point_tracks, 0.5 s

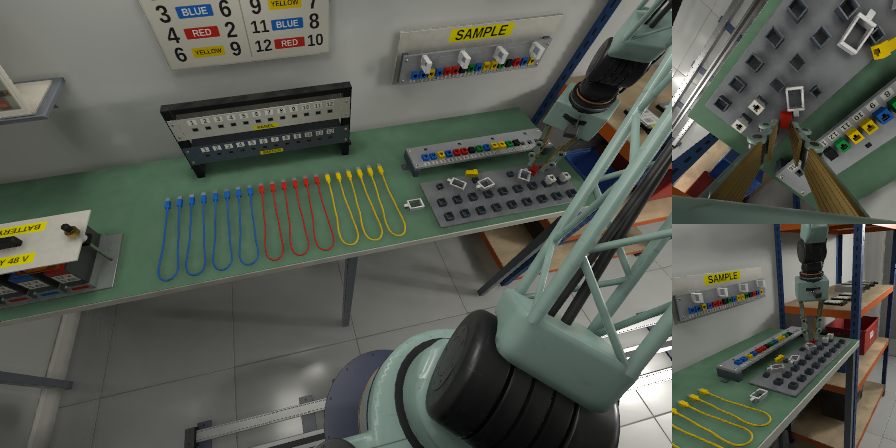R 643 -197 941, 12 43 89, -75 -56 37, 25. Base. Camera 1579, 0 -55 -84
0: (560.8, 133.4, 0.833)
1: (546.8, 163.6, 0.933)
2: (532.6, 156.7, 0.949)
base: (0.000, 0.000, 0.000)

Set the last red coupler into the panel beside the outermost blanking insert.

0: (559.5, 135.1, 0.839)
1: (545.7, 164.8, 0.939)
2: (531.6, 158.0, 0.955)
